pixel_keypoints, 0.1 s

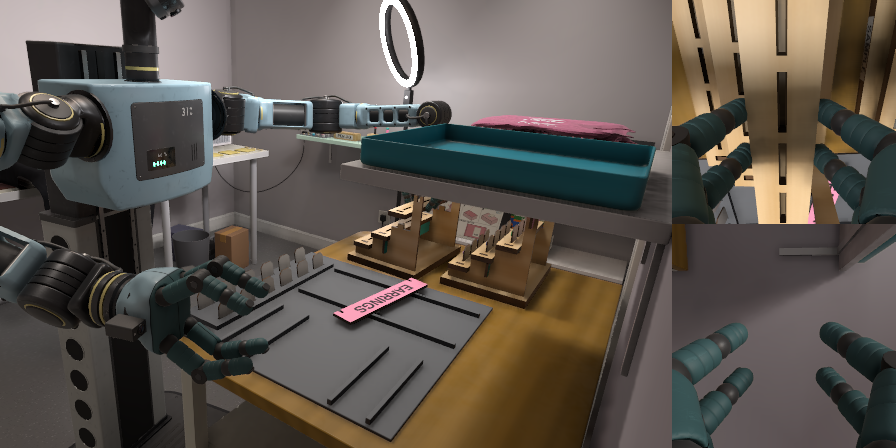R -88 102 465, 96 14 -23, 6 -95 -32, 48, tips 18 -32 131, 19 32 131, -19 32 131, -19 -32 131. L 220 -53 1193, -7 95 32, 78 25 -57, 38, tips 19 26 130, 19 -29 131, -19 -28 131, -19 27 130. Base. Camera 470, 5 -95 -31

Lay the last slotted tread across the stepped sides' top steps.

R307618500411696502410601499t500500500i500500500m500501500r500500500 L592403502593475506579469499t500470487i500548472m500547472r500454474 B500500500
